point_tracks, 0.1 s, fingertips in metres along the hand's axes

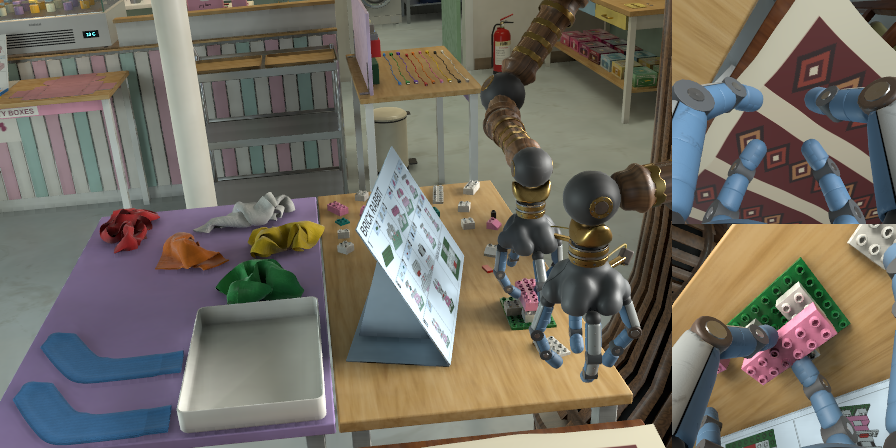R 415 142 1682, 8 91 41, -99 10 -4, 26, tips 0 -21 178, 117 0 177, 0 24 178, -127 0 172. L 402 218 1271, 8 91 41, 99 -4 -11, 60, tips 0 40 179, 40 0 179, 0 -40 179, -40 0 179. Base. Camera 909, -8 -91 -41
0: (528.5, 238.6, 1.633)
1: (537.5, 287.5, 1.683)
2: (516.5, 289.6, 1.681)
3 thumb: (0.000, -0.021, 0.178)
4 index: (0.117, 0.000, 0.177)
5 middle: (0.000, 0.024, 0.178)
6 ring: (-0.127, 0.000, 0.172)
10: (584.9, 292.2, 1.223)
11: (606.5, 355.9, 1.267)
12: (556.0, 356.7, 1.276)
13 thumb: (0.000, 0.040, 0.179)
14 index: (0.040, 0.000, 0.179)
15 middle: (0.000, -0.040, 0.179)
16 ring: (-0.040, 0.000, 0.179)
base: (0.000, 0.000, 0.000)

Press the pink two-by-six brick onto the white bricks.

0: (528.5, 238.7, 1.632)
1: (534.0, 287.9, 1.682)
2: (519.9, 289.4, 1.681)
3 thumb: (0.000, -0.010, 0.172)
4 index: (0.117, 0.000, 0.176)
5 middle: (0.000, 0.008, 0.169)
6 ring: (-0.129, 0.000, 0.171)
10: (584.9, 292.4, 1.222)
11: (606.6, 356.0, 1.267)
12: (556.1, 356.9, 1.276)
